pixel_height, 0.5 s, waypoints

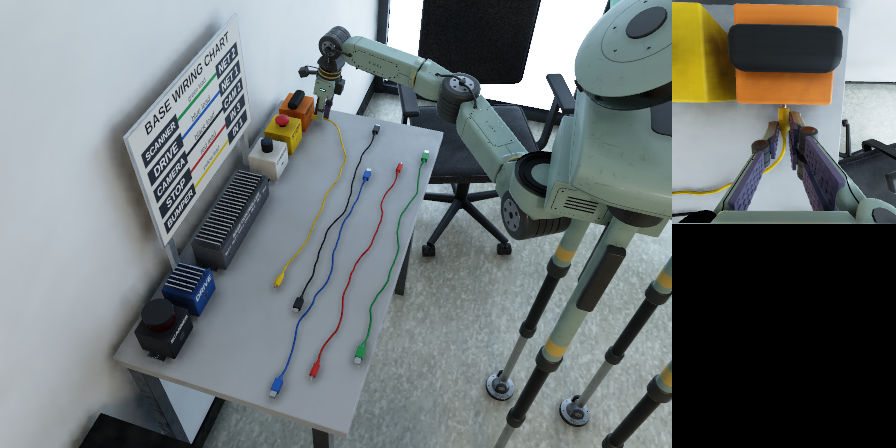R -46 1049 1384, -17 98 5, 30 0 95, 12. Base. Camera 1093, 0 74 67, 100 0 0

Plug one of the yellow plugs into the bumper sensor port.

R317113045500500501488 B500500500
